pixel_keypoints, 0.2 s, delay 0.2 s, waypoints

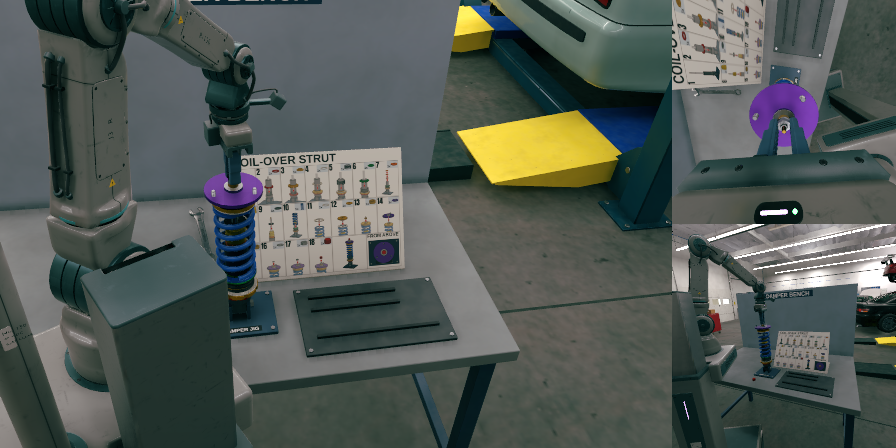R -193 -93 1187, -6 79 61, 41 58 -70, 16. Base. Camera 1053, 6 -79 -62

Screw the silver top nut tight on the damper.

R394340500397420496397429504 B500500500
